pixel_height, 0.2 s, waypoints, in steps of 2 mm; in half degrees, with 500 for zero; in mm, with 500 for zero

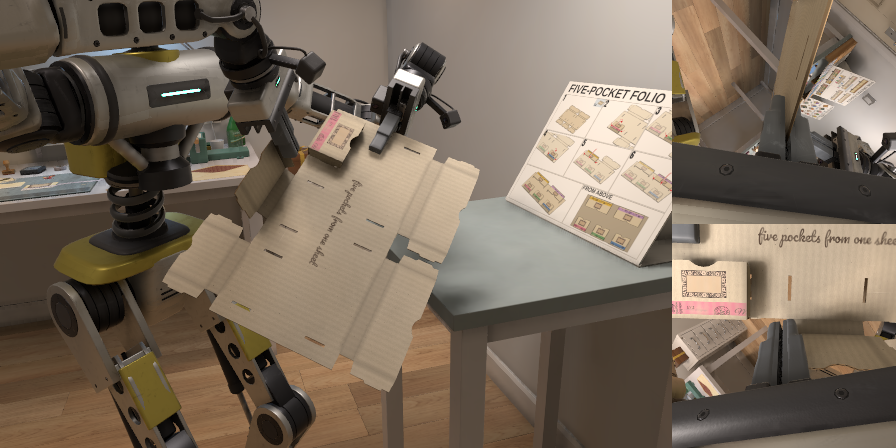R -73 140 747, 23 85 48, -22 53 -82, 1. L 54 164 827, -46 52 -72, 13 -76 -64, 1. Camera 1191, -2 33 95, 100 6 0

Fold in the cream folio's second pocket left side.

R288145526500497499529 L376146514500499500499
